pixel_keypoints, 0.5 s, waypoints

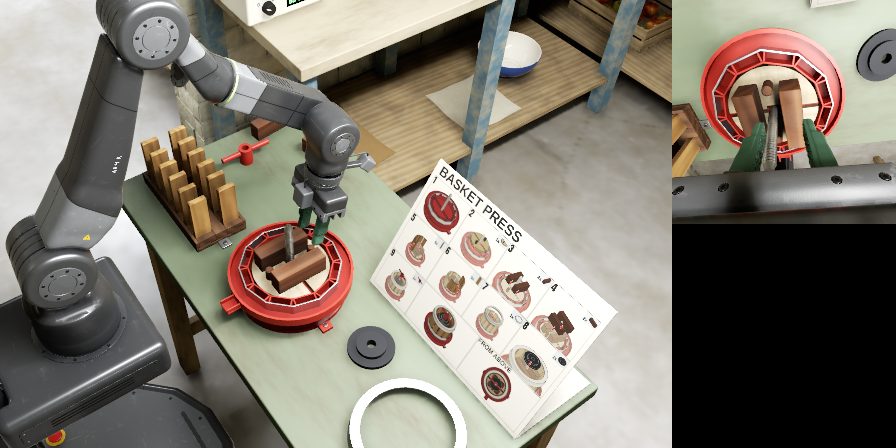R -47 11 1376, -18 73 66, 53 64 -56, 39. Base. Camera 1210, 1 -66 -75

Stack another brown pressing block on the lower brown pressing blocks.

R490366546479414555484456544 B500500500
